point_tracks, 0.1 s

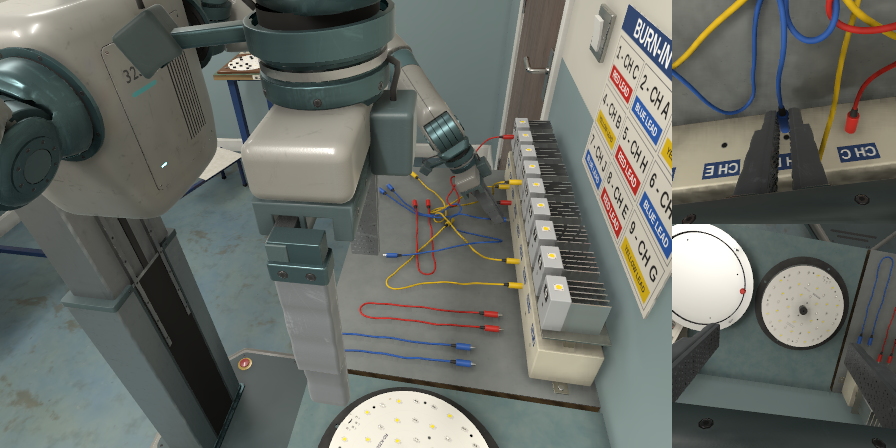R 10 58 322, 9 78 62, 21 -63 75, 128. L 390 -19 1043, 60 69 40, 22 -62 75, 11. Base. Camera 720, -9 -78 -62
0: (333.9, 162.4, 0.247)
1: (326.5, 392.2, 0.266)
2: (364.9, 236.6, 0.377)
10: (472.7, 178.7, 0.995)
11: (495.6, 211.2, 1.055)
12: (496.4, 218.9, 1.031)
base: (0.000, 0.000, 0.000)

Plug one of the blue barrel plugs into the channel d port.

0: (333.9, 162.5, 0.247)
1: (326.5, 392.4, 0.266)
2: (364.9, 236.8, 0.377)
10: (476.2, 179.2, 0.992)
11: (499.2, 213.0, 1.048)
12: (499.7, 218.1, 1.033)
